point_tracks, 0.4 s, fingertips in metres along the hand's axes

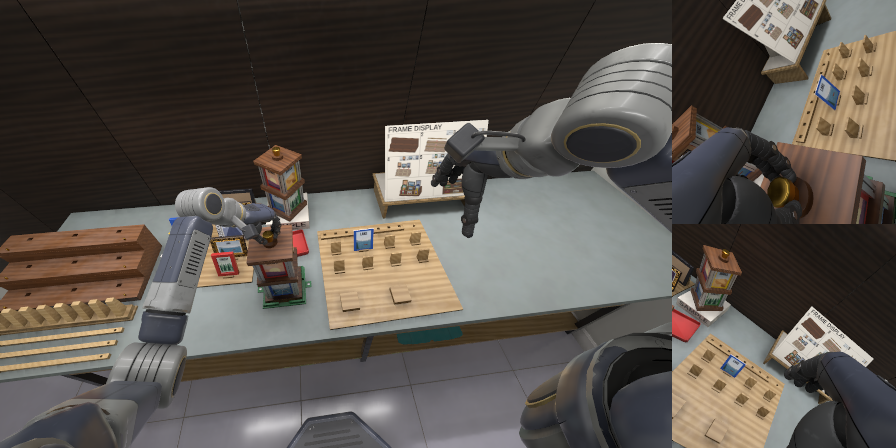R 193 -35 434, 0 66 75, -12 -74 66, 96, tips 15 -12 123, 21 106 124, 4 106 125, -13 107 122, -28 104 102. L -191 39 730, -1 66 75, -60 60 -53, 18, tips 16 -34 123, 24 -65 124, 6 -69 125, -10 -40 59, -21 -40 53. Base. Head -7 48. Camera 870, 0 -66 -75
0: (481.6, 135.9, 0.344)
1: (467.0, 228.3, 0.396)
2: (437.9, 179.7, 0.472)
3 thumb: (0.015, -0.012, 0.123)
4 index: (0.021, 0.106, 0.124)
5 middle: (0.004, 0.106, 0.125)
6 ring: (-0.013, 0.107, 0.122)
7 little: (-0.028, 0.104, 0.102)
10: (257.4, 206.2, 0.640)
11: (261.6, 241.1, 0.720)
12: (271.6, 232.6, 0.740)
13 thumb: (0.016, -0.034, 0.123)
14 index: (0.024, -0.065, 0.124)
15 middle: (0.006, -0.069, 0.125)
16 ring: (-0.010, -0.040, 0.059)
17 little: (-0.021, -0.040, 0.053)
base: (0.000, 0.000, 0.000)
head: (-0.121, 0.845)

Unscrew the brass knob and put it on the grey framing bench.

0: (481.0, 135.8, 0.345)
1: (466.4, 228.1, 0.396)
2: (437.4, 179.6, 0.473)
10: (256.7, 205.2, 0.640)
11: (266.7, 239.0, 0.722)
12: (266.1, 232.9, 0.737)
13 thumb: (0.017, -0.058, 0.113)
14 index: (0.022, -0.053, 0.121)
15 middle: (0.005, -0.052, 0.118)
16 ring: (-0.011, -0.042, 0.057)
17 little: (-0.020, -0.040, 0.052)
